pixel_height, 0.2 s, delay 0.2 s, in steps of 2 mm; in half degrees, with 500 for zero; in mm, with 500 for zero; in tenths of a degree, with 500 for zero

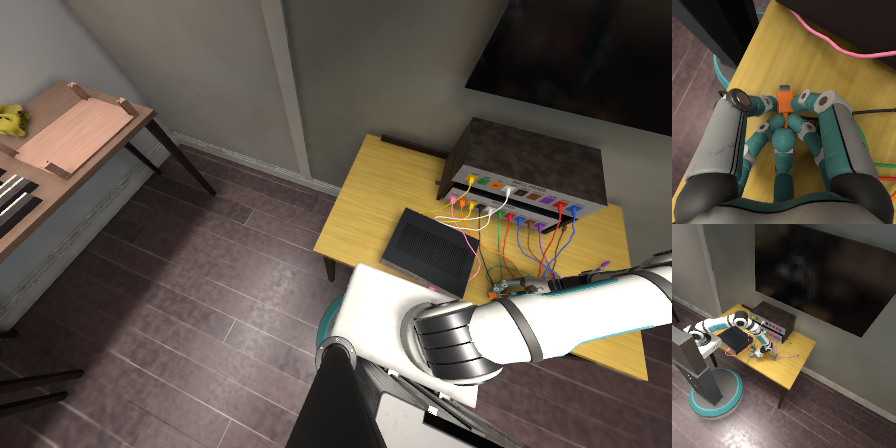R 601 860 109, -61 79 -2, 61 50 62, 23, tips 0 -26 147, 25 -8 147, 8 7 146, 12 -17 93, -5 -3 145. Base. Camera 1638, 0 91 42, 100 0 0

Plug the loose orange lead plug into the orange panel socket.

R499294391500500500497t500500500i500500500m487489490r500500501l514508489 B500500500
